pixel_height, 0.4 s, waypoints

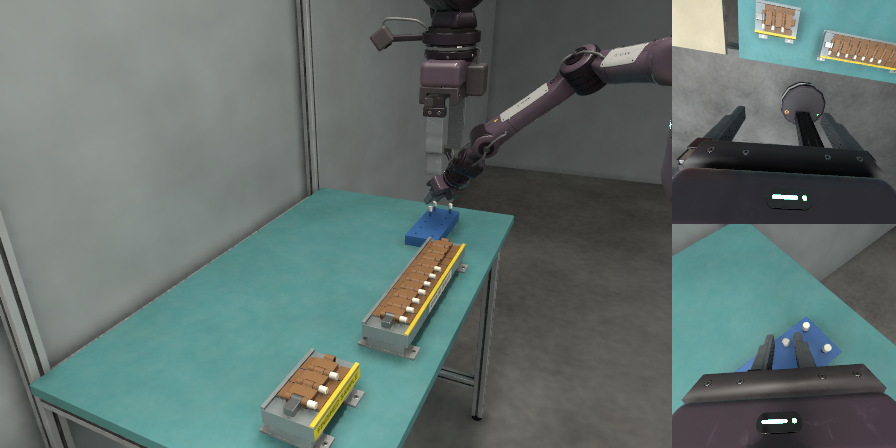R 274 593 1498, -34 72 61, 88 2 47, 27. L 139 203 682, 0 100 0, 40 0 92, 110. Base. Camera 684, -1 41 91, 100 3 0

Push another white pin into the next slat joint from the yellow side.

R432198090501499500500 L445150481 B500500500
